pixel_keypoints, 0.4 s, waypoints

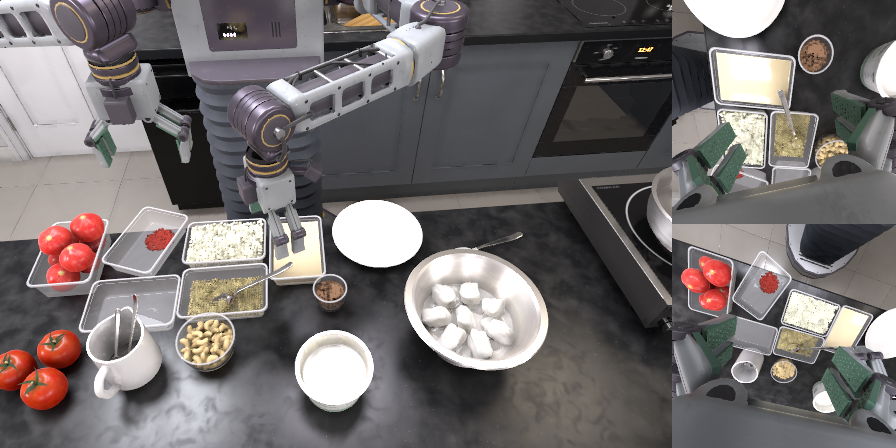R -308 -112 741, -1 68 73, 99 -7 8, 112. L -106 10 802, -1 68 73, 46 65 -60, 112. Camera 761, 1 -68 -73

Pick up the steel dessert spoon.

R289299500270400500355393500 L436455537453552550433501517
